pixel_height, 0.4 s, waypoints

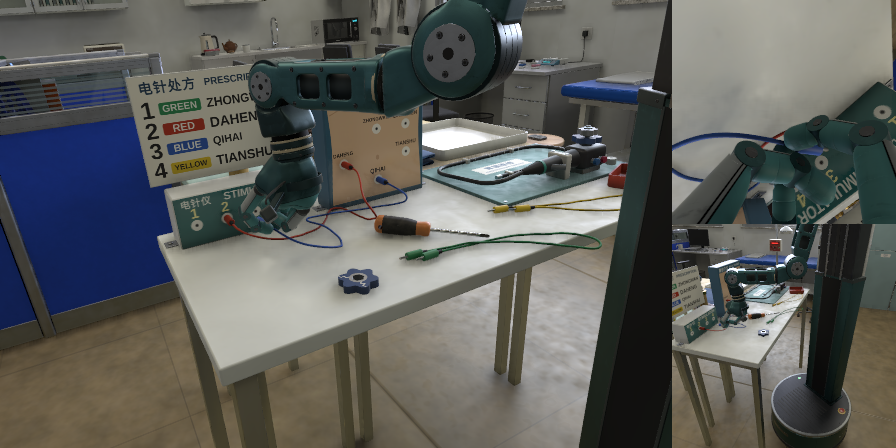R -124 304 703, -38 86 35, -63 -51 58, 15, tips 0 29 107, 8 5 137, -8 5 137. Base. Camera 348, -3 39 92, 100 7 0

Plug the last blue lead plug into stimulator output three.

R269227035497533498485t500500499i490494492m510494493
